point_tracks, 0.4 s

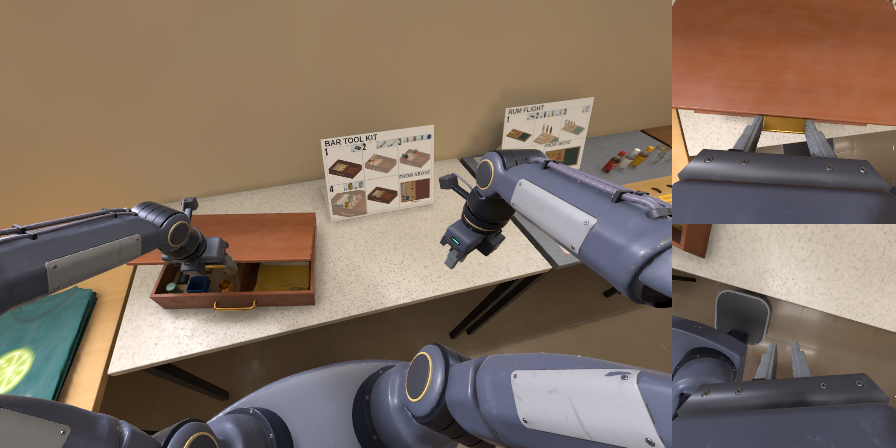R 248 72 545, 0 64 77, 83 -43 36, 19. L -287 97 629, -1 42 91, 100 -2 2, 59. Base. Head -14 50. Camera 766, 0 -64 -77
0: (478.9, 220.3, 0.453)
1: (448.3, 262.5, 0.538)
2: (460.8, 253.6, 0.552)
10: (189.8, 246.7, 0.520)
11: (231.3, 263.2, 0.629)
12: (197.9, 263.9, 0.628)
base: (0.000, 0.000, 0.000)
head: (-0.243, 0.873)

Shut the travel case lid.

0: (478.8, 220.1, 0.454)
1: (448.2, 262.3, 0.539)
2: (460.7, 253.4, 0.553)
10: (205.4, 270.1, 0.580)
11: (237.8, 290.2, 0.678)
12: (209.8, 290.8, 0.677)
